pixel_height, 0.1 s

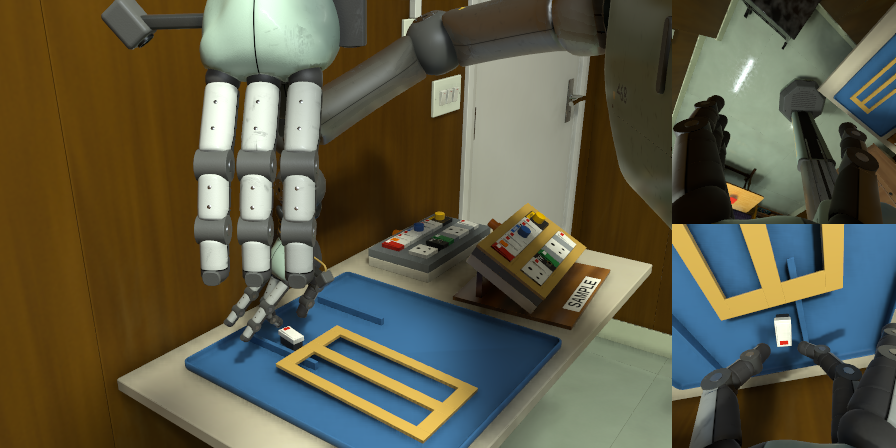R -87 533 997, -12 99 12, -76 -1 -65, 31, tips 0 -25 145, 23 102 129, 0 24 147, -23 103 129. L -37 141 402, 0 100 0, 12 0 99, 126, tips 0 76 145, 23 -74 147, 0 -74 147, -23 -74 147. Base. Camera 598, -1 35 94, 100 2 0

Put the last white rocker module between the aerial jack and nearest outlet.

R290315061t500500500i500500500m500500500r500499500 L282208457 B500500500
